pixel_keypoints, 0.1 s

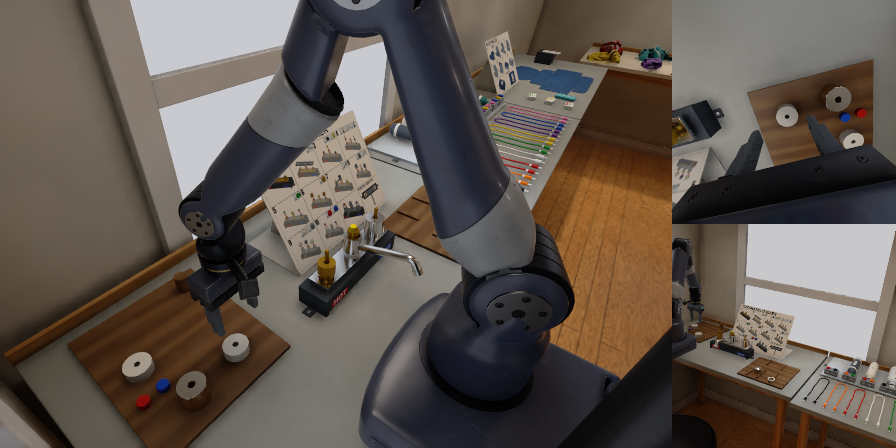R -173 155 635, -3 79 61, -59 48 -65, 65. Base. Camera 655, 3 -79 -61

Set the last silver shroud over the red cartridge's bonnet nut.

R364593464397643469356693465 B500500500
